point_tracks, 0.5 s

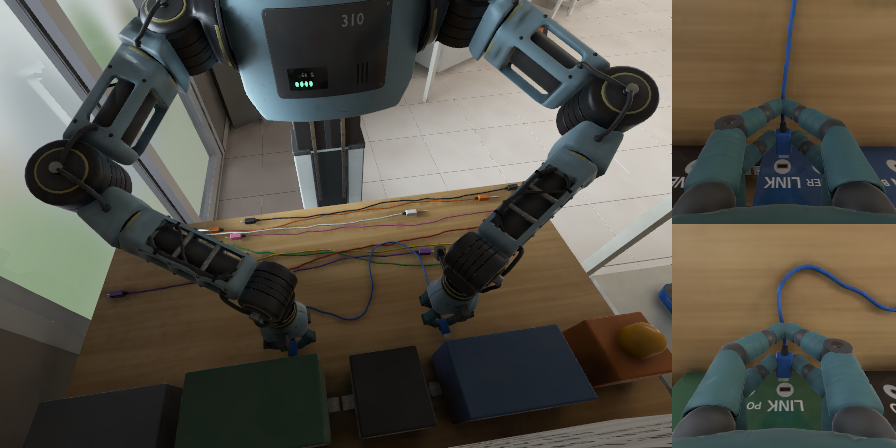R -89 226 620, 4 59 81, 99 -13 5, 0, tips 19 -4 131, 19 6 132, -19 14 131, -19 -13 131. L 215 184 631, 4 59 81, 99 -13 5, 0, tips 19 3 131, 19 -6 132, -19 -14 131, -19 13 131. Base. Camera 674, -4 -59 -81
0: (280.3, 314.1, 0.523)
1: (286.1, 335.3, 0.619)
2: (296.0, 333.9, 0.620)
3: (0.019, -0.004, 0.131)
4: (0.019, 0.006, 0.132)
5: (-0.019, 0.014, 0.131)
6: (-0.019, -0.013, 0.131)
10: (455.3, 287.9, 0.534)
11: (443.8, 311.3, 0.632)
12: (434.3, 312.7, 0.631)
13: (0.019, 0.003, 0.131)
14: (0.019, -0.006, 0.132)
15: (-0.019, -0.014, 0.131)
16: (-0.019, 0.013, 0.131)
base: (0.000, 0.000, 0.000)

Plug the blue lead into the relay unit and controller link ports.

0: (280.4, 325.2, 0.514)
1: (286.3, 345.1, 0.610)
2: (296.3, 343.1, 0.612)
3: (0.019, 0.023, 0.112)
4: (0.019, -0.034, 0.099)
5: (-0.019, -0.025, 0.104)
6: (-0.019, 0.025, 0.104)
10: (459.0, 297.6, 0.524)
11: (446.7, 320.0, 0.622)
12: (437.1, 321.1, 0.621)
13: (0.018, -0.026, 0.111)
14: (0.019, 0.034, 0.099)
15: (-0.019, 0.025, 0.104)
16: (-0.019, -0.025, 0.104)
